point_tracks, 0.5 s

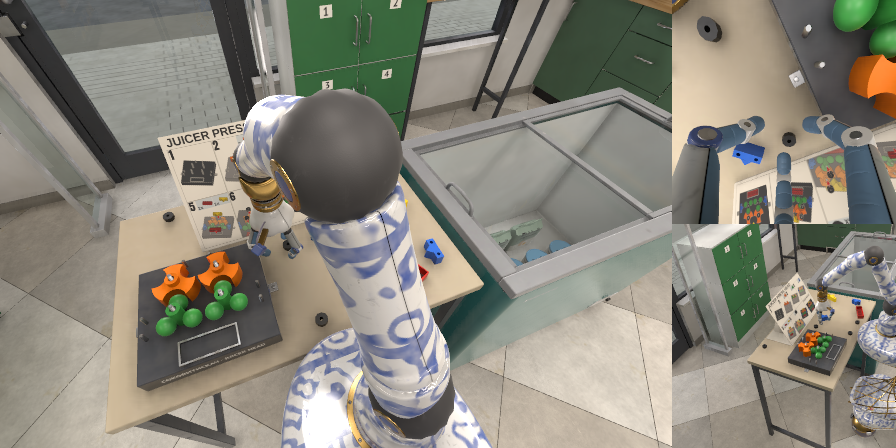R -128 52 715, 3 64 77, -80 -45 40, 50, tips 0 -34 146, 28 16 146, -29 16 147. Base. Head -21 51. Camera 692, 0 -63 -78
0: (269.8, 210.9, 0.622)
1: (290.8, 252.8, 0.701)
2: (268.9, 238.3, 0.729)
3: (0.000, -0.034, 0.146)
4: (0.028, 0.016, 0.146)
5: (-0.029, 0.016, 0.147)
base: (0.000, 0.000, 0.000)
head: (-0.359, 0.890)

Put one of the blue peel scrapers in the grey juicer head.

0: (313.3, 193.2, 0.696)
1: (329.7, 226.8, 0.788)
2: (302.3, 225.7, 0.791)
5: (-0.029, 0.017, 0.147)
